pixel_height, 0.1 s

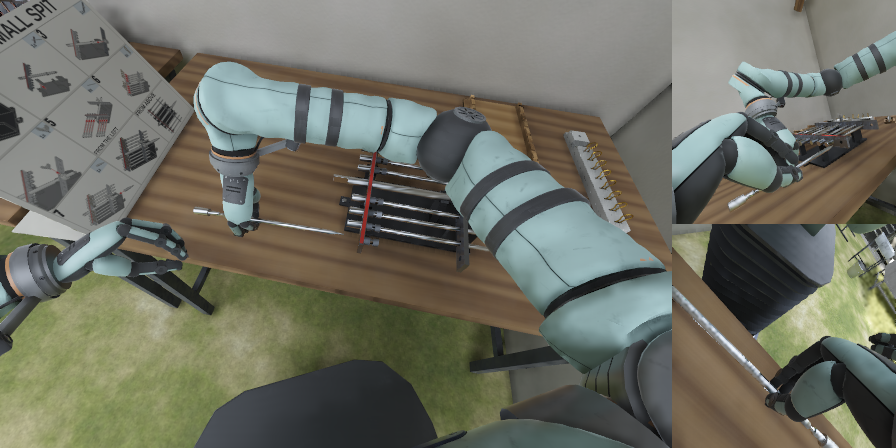R -123 408 259, 0 96 27, -18 26 -95, 4, tips 12 29 104, 18 46 106, 4 47 105. L -198 344 152, 76 65 5, -40 53 -75, 3, tips 13 -32 105, 18 -47 105, 3 -47 105. Base. Camera 487, 4 85 53, 100 -5 0

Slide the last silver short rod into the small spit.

R255219079500500500496t501505498i500495498m500499500 L175258143500500500501t501500500i500500500m500501500 B500500500
